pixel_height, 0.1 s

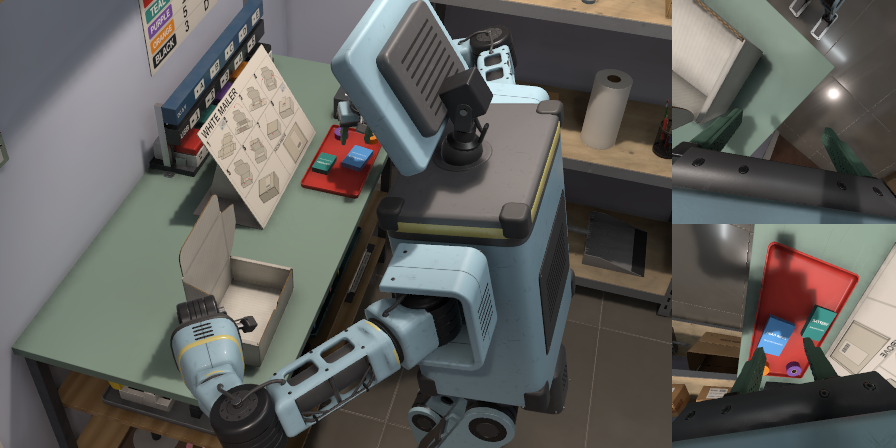R 59 1339 1769, -11 97 19, -98 -7 -20, 53. L -230 1350 1018, 3 99 16, 16 15 -98, 110. Base. Camera 1447, 0 68 73, 100 -1 0

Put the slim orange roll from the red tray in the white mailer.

R362126106494521497500 L214372096
